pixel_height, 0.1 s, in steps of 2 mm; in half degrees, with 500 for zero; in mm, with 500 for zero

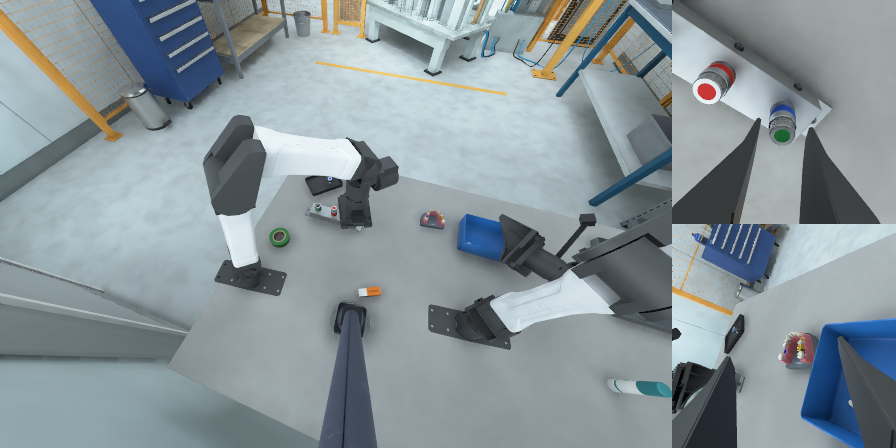R 454 499 319, -50 27 82, 70 69 20, 75. L 47 566 397, -1 100 0, 100 1 8, 33. Camera 1481, 0 85 53, 100 0 0

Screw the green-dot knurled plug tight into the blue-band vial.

R507220491500500500500 L350211458500501500500
